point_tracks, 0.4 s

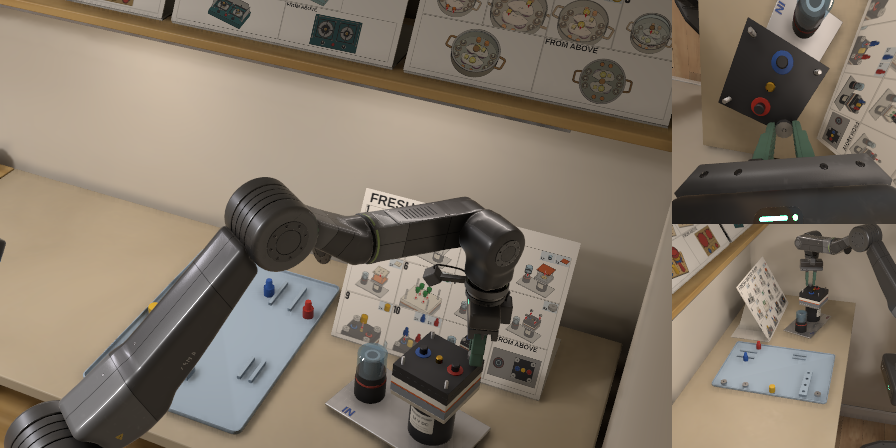R 233 213 1548, -4 83 55, 10 -55 83, 23. Base. Camera 1219, 4 -83 -56
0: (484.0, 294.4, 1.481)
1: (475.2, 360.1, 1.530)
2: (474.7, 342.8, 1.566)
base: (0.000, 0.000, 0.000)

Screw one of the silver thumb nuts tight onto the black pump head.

0: (483.9, 294.6, 1.482)
1: (470.6, 353.7, 1.544)
2: (479.5, 349.2, 1.554)
